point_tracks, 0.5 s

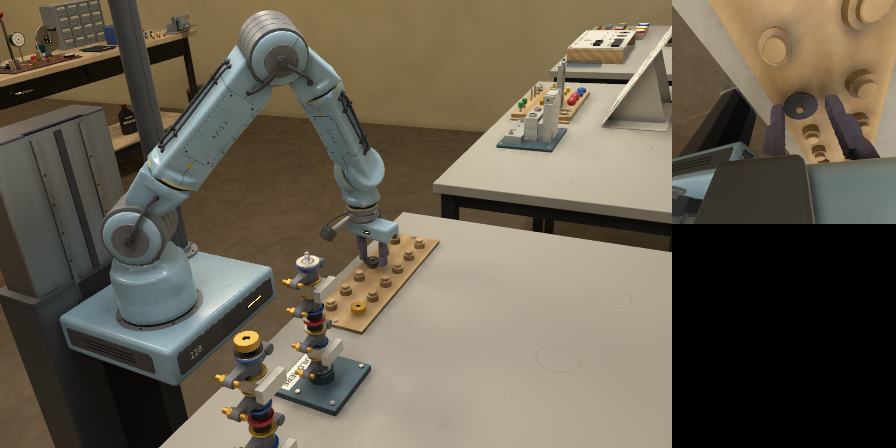R 63 65 1325, 9 90 43, 77 22 -60, 41. Base. Camera 666, -9 -90 -43
0: (360.6, 202.3, 1.273)
1: (353.1, 249.9, 1.344)
2: (376.0, 257.1, 1.307)
base: (0.000, 0.000, 0.000)

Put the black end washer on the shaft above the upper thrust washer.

0: (360.8, 202.4, 1.273)
1: (356.3, 250.9, 1.339)
2: (373.2, 256.2, 1.311)
